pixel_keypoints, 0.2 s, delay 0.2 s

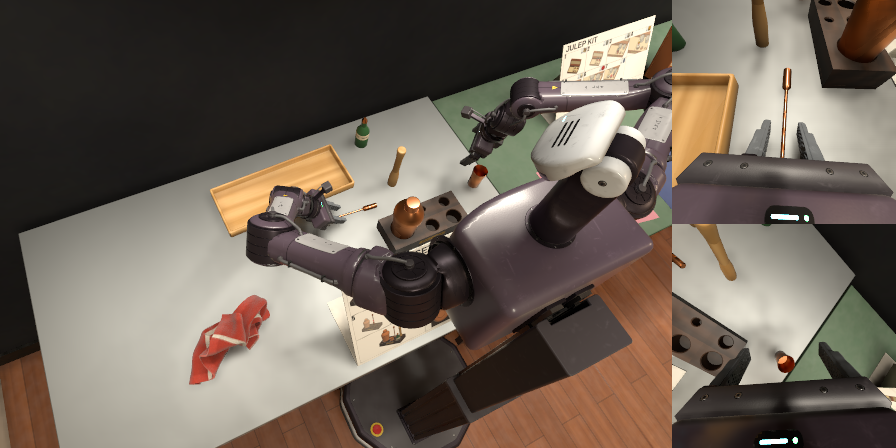R 390 -225 1352, -16 15 98, 39 -90 20, 98. L 9 -31 1423, 62 12 77, 36 83 -42, 37. Base. Camera 1260, 6 -47 -88

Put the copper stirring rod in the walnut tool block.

R653362500 L476477507503490512501481501 B500500500
